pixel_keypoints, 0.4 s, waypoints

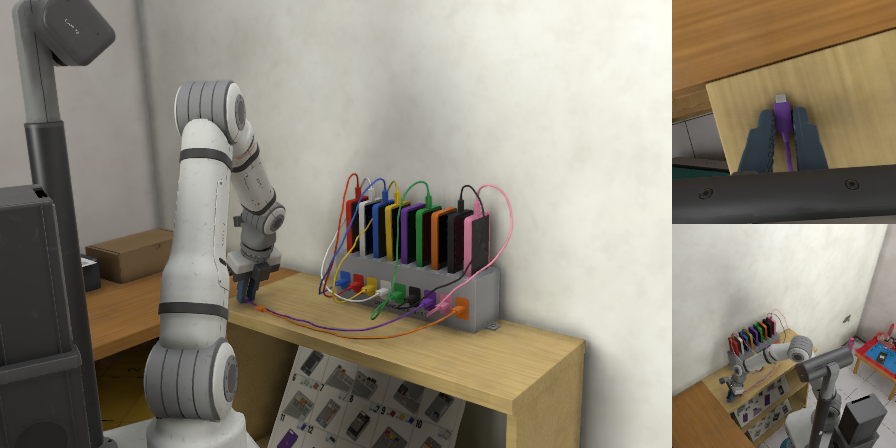R -199 158 1552, -23 80 55, 79 -18 59, 15. Camera 532, -4 -97 -24

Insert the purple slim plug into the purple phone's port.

R430571484403610500416604500
